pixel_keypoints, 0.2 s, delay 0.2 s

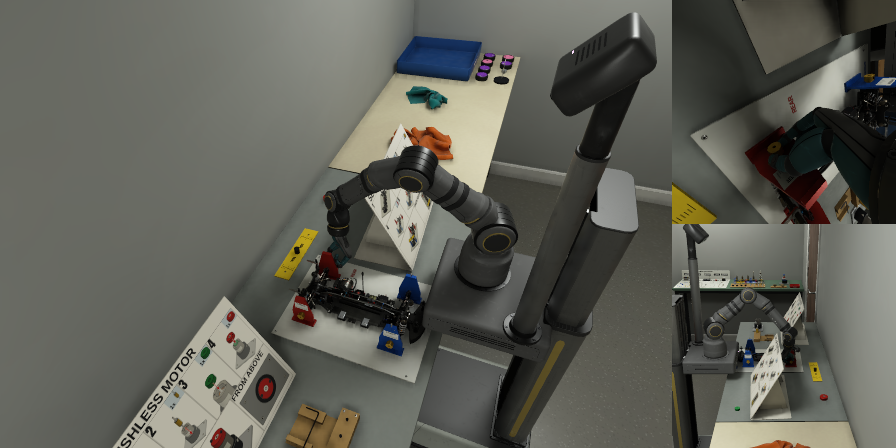R -17 124 1360, -58 72 39, 80 59 11, 5, tips 12 27 104, 13 53 104, 5 36 60. Base. Camera 1066, -6 -73 -68

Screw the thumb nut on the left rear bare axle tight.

R504506502491556503496559498t503522492i503481493m500500495 B500500500
